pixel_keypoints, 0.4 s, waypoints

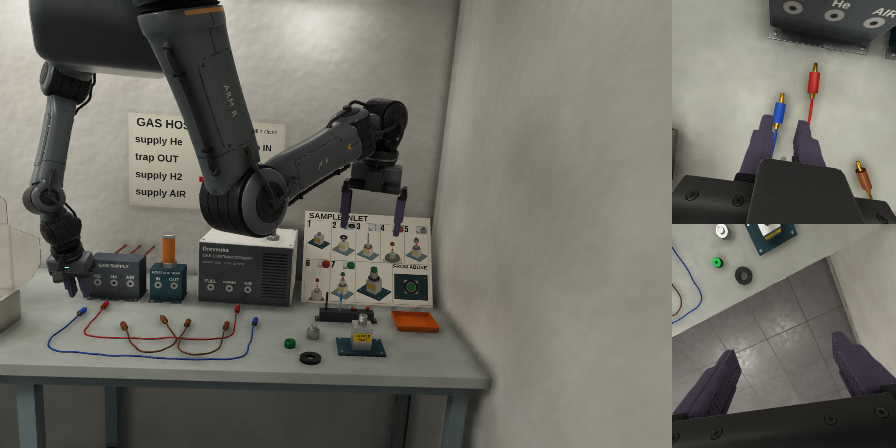R 68 2 964, -10 95 29, 98 15 -16, 94. L -674 176 1279, -9 80 60, 100 7 6, 24. Base. Camera 1373, 8 -97 -21

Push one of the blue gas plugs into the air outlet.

R541411500 L233551503252603503235602503 B500500500
